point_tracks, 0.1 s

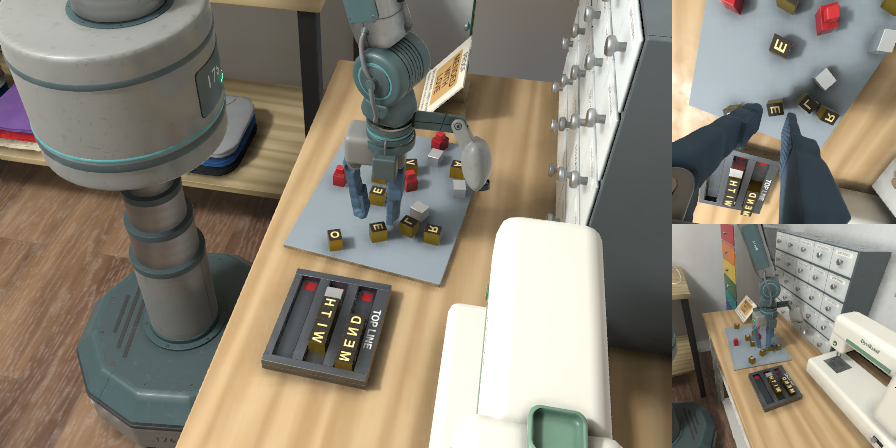R 77 -18 1090, 3 72 70, 97 13 -18, 28. Camera 1581, -2 -71 -70
0: (388.5, 147.3, 1.006)
1: (370.8, 208.9, 1.094)
2: (402.7, 213.1, 1.085)

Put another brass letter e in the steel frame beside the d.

0: (389.8, 150.9, 1.010)
1: (371.8, 215.2, 1.093)
2: (403.8, 212.4, 1.095)
